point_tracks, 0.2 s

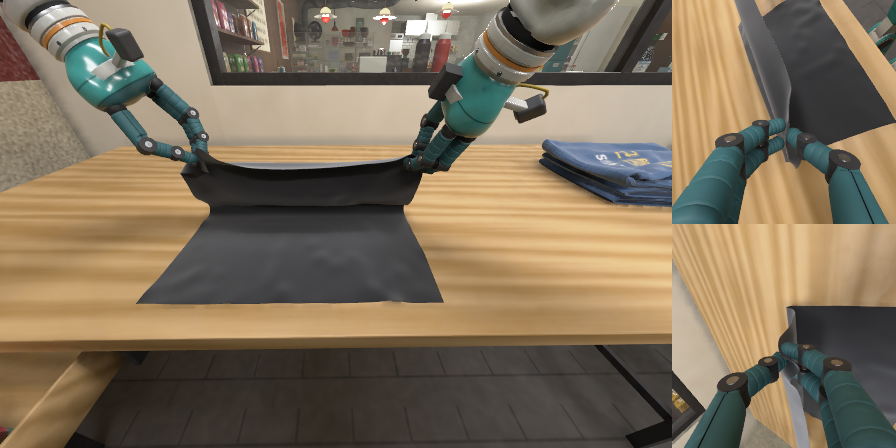R 127 -103 350, -20 35 92, -8 93 -37, 0, tips 0 -4 146, 12 5 147, -12 5 149. L -225 -114 354, 51 65 57, -38 76 -52, 0, tips 0 10 146, 12 -6 147, -12 -7 147. Base. Head 0 35. Camera 1059, 0 -82 -57
0: (476.4, 87.6, 0.240)
1: (416.4, 151.6, 0.354)
2: (417.0, 162.1, 0.347)
3: (0.000, -0.004, 0.146)
4: (0.012, 0.005, 0.147)
5: (-0.012, 0.005, 0.149)
10: (108.8, 72.4, 0.286)
11: (186.9, 154.5, 0.348)
12: (196.0, 147.0, 0.359)
13: (0.000, 0.010, 0.146)
14: (0.012, -0.006, 0.147)
15: (-0.012, -0.007, 0.147)
base: (0.000, 0.000, 0.000)
head: (0.001, 0.612)

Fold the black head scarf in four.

0: (484.3, 100.8, 0.228)
1: (419.1, 161.5, 0.342)
2: (419.8, 172.8, 0.335)
3: (0.000, 0.008, 0.141)
4: (0.012, -0.002, 0.144)
5: (-0.012, -0.007, 0.143)
10: (105.1, 76.9, 0.274)
11: (182.1, 163.8, 0.337)
12: (192.3, 156.1, 0.348)
13: (0.000, -0.002, 0.140)
14: (0.012, 0.003, 0.143)
15: (-0.012, 0.002, 0.143)
head: (0.001, 0.610)
